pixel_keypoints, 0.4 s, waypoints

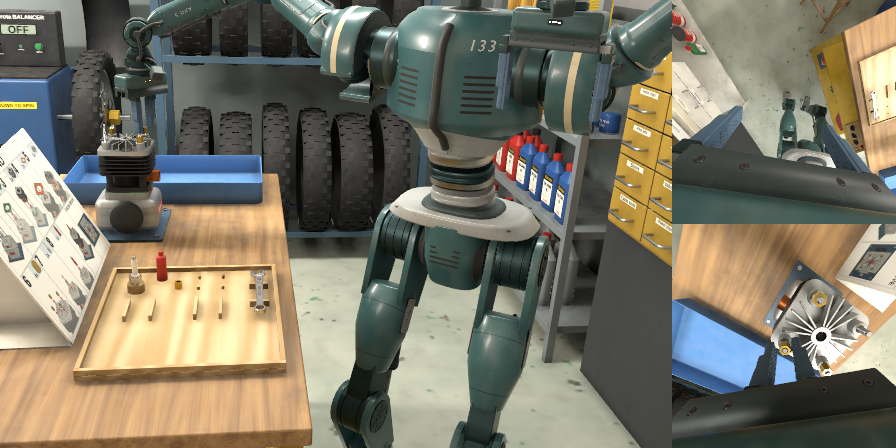R -437 -222 1604, -3 93 36, -62 27 -74, 22. L 278 -155 920, -3 93 36, -86 -21 46, 110. Base. Camera 617, 3 -93 -36

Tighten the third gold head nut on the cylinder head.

R304275499309350501309357497 L723180500 B500500500
